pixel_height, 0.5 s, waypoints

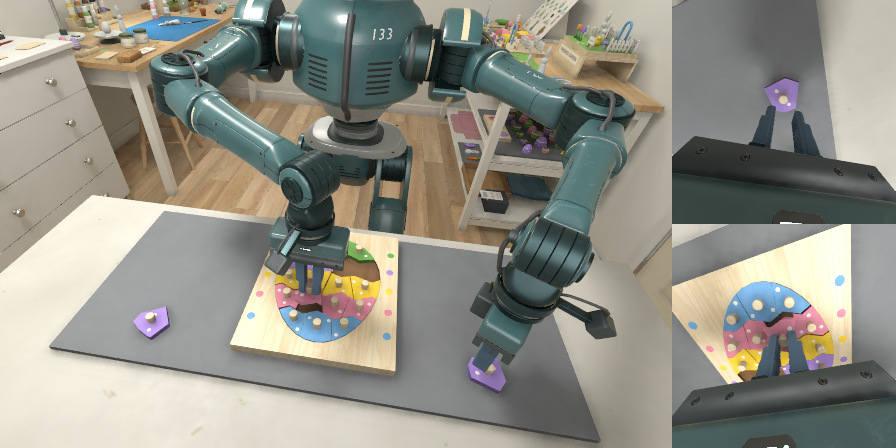R -26 458 381, -1 100 0, -98 -1 20, 12. L 237 466 269, -1 100 1, -63 0 -78, 24. Base. Camera 529, 2 65 76, 100 -4 0

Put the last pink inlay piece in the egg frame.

R309289058500499500488 L494358056499501500500 B500500500
